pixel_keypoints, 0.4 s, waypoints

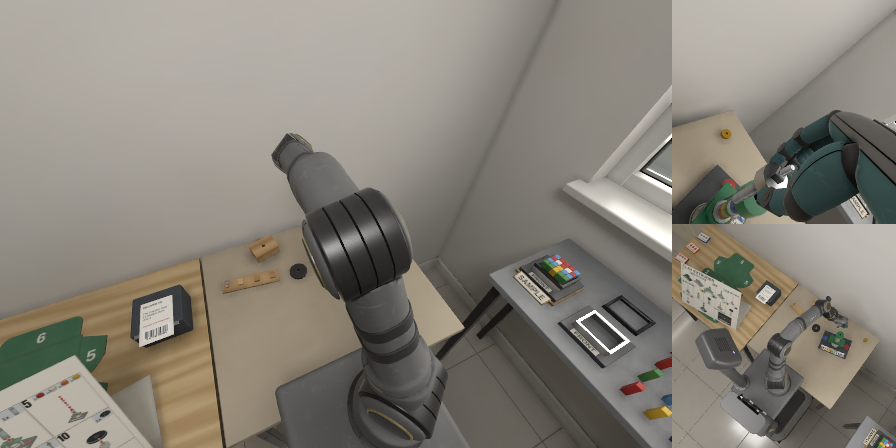R -9 -72 716, 0 64 77, 75 -51 42, 19, tips 12 22 104, 18 54 106, 3 53 105. Base. Camera 750, 0 -67 -74

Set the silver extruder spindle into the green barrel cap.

R511405502506464506513458497t502515496i500489497m500497499 B500500500
